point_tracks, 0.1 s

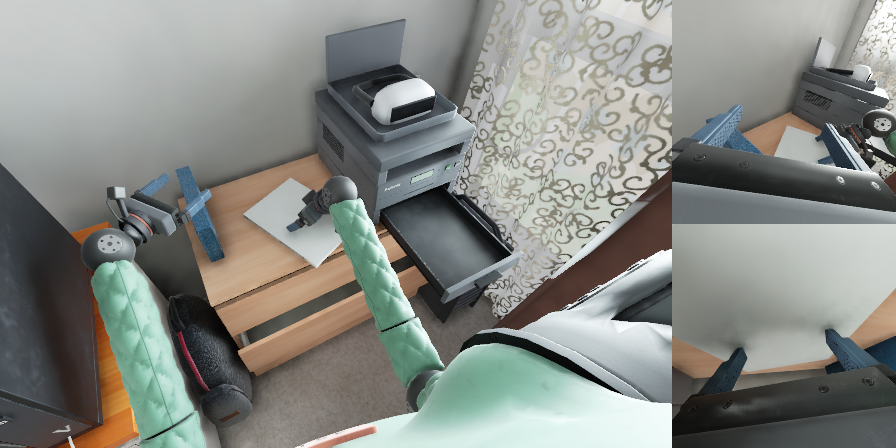R -98 -27 1021, -52 24 82, -55 65 -53, 110. L -350 -84 786, 41 -66 63, 91 34 -25, 110. Camera 801, 0 -63 -77
0: (321.6, 202.6, 0.922)
1: (314.8, 200.8, 1.055)
2: (288.8, 228.3, 0.986)
10: (143.3, 220.3, 0.710)
11: (206.2, 195.3, 0.770)
12: (161.2, 177.9, 0.802)

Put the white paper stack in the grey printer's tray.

0: (323.2, 209.5, 0.920)
1: (318.2, 207.0, 1.054)
2: (290.5, 233.8, 0.987)
10: (143.4, 220.3, 0.711)
11: (206.2, 195.4, 0.771)
12: (161.3, 178.0, 0.803)
